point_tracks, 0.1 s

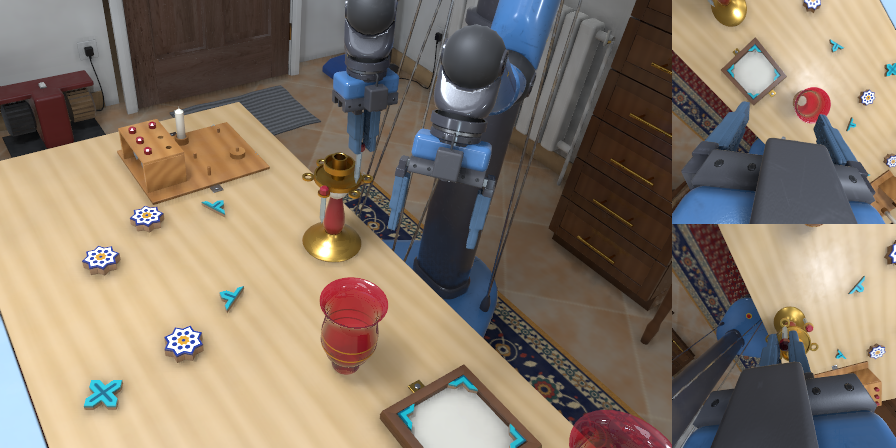R 44 -136 1049, -3 82 57, -91 22 -36, 16. L 129 5 829, -17 92 35, -96 -24 17, 94. Base. Camera 843, 7 -76 -64
0: (365.5, 73.9, 0.981)
1: (370.7, 140.5, 1.056)
2: (351.5, 144.1, 1.043)
10: (453.2, 139.2, 0.788)
11: (390.4, 216.7, 0.839)
12: (474.8, 237.2, 0.820)
base: (0.000, 0.000, 0.000)

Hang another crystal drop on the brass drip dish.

0: (363.8, 79.6, 0.987)
1: (368.7, 145.5, 1.062)
2: (351.0, 148.9, 1.050)
10: (452.5, 139.1, 0.788)
11: (389.8, 216.6, 0.839)
12: (474.2, 237.1, 0.820)
